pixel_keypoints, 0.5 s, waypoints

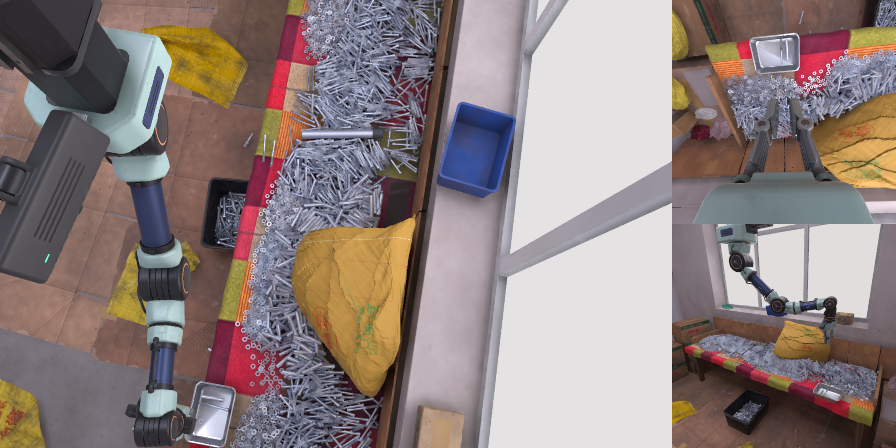R -362 464 1376, 0 22 97, 22 -95 22, 14. Base. Camera 1835, 0 -22 -97

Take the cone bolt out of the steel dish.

R350785590 B500500500
